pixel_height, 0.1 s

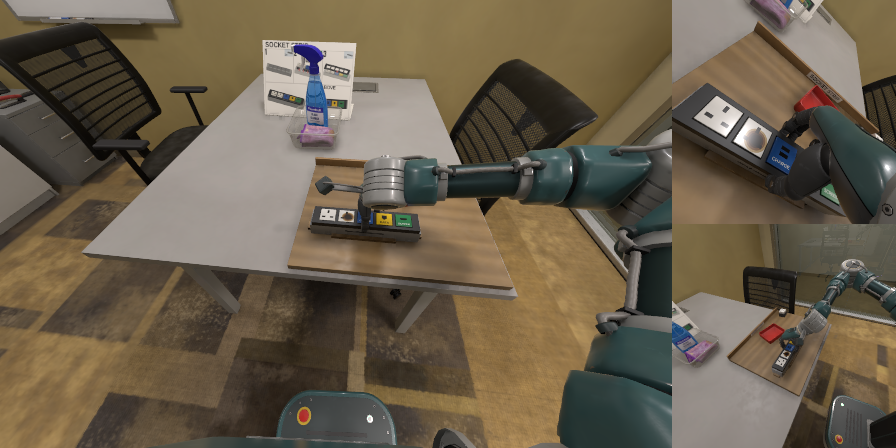R 73 426 383, 0 100 -1, 11 1 99, 53, tips 15 14 125, 23 82 126, 6 82 125, -10 40 64, -21 39 57. Camera 492, 0 76 65, 100 0 0

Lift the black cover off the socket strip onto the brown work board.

R364216069500500500485t502530493i499485498m499484496r500500497l501500497
